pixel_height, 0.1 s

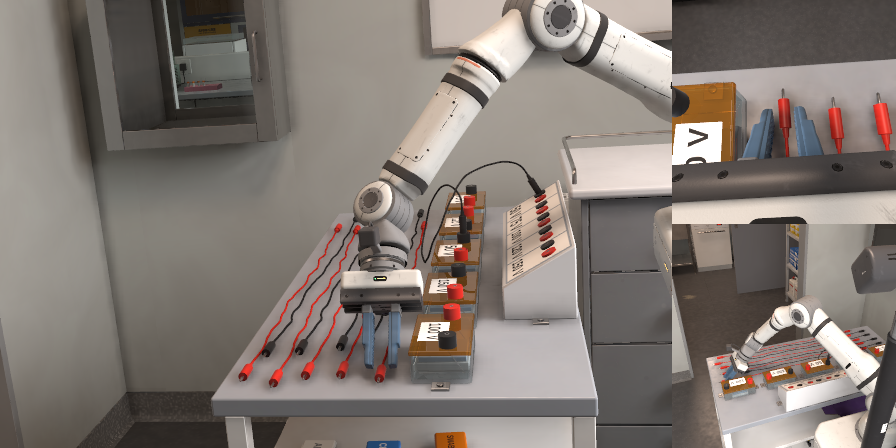R 19 492 1180, -10 77 -63, -99 -1 15, 21. Camera 516, -2 25 97, 100 9 0

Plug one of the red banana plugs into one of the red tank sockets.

R380362017500500500500
